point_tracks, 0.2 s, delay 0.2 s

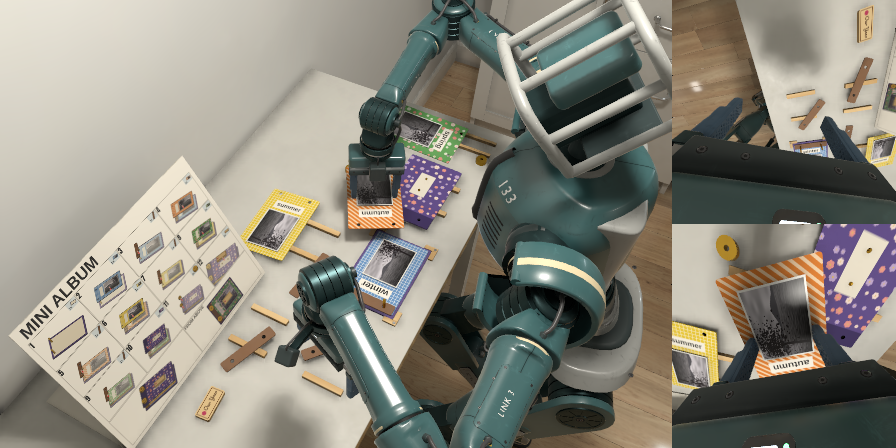R 81 -69 1464, 0 64 77, 100 -2 1, 75. L -10 212 1073, 1 64 77, -60 -61 52, 110. Base. Camera 1149, 0 -63 -77
0: (376.0, 149.5, 1.371)
1: (350.9, 190.7, 1.463)
2: (395.8, 190.0, 1.465)
10: (326.3, 318.8, 0.980)
11: (303.8, 331.4, 1.106)
12: (354.2, 391.1, 1.039)
base: (0.000, 0.000, 0.000)

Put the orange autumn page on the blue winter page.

0: (376.0, 149.4, 1.371)
1: (353.3, 190.7, 1.463)
2: (393.5, 189.9, 1.464)
10: (326.4, 318.9, 0.980)
11: (303.9, 331.4, 1.106)
12: (354.3, 391.2, 1.039)
base: (-0.002, 0.058, -0.101)
